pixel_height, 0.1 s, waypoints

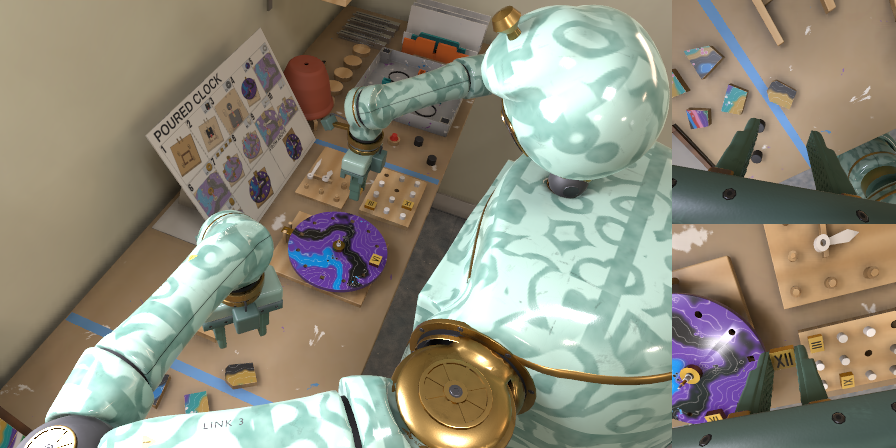R 112 775 783, 2 100 0, 39 -1 92, 23. L -81 710 399, -1 100 0, 92 1 39, 50. Base. Camera 867, 6 75 66, 100 -9 0

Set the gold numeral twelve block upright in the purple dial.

R346194094500500500493 L241331157 B500500500
